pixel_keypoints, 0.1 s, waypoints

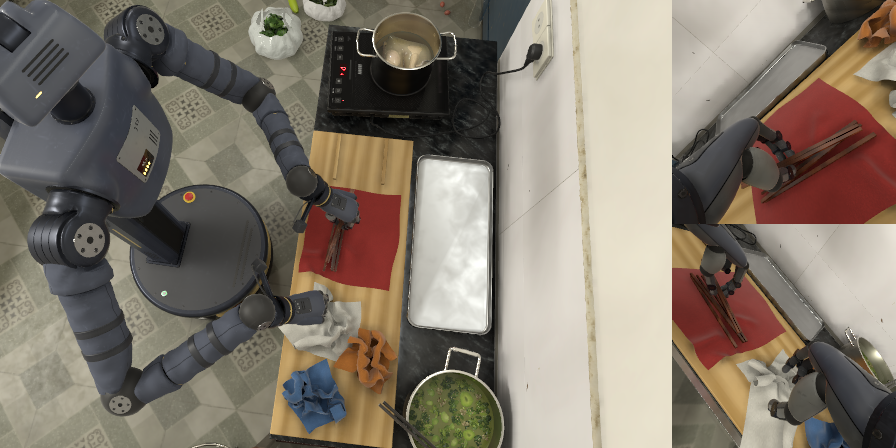R -64 201 1149, -1 30 95, 97 -22 8, 28, tips 15 16 124, 15 77 125, 7 43 74, -10 41 66, -22 39 60. L 17 -3 1261, -1 31 95, -97 -22 6, 8, tips 15 -32 124, 24 -54 125, 6 -56 125, -10 -42 57, -22 -41 52. Base. Camera 2007, 1 -31 -95

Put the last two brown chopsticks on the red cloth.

R471609500466624500482618500t500500500i501500500m500500500r500500500l500500499 L505482508501502507508504508t500492498i499504499m499504498r500501501l501501501 B500500500
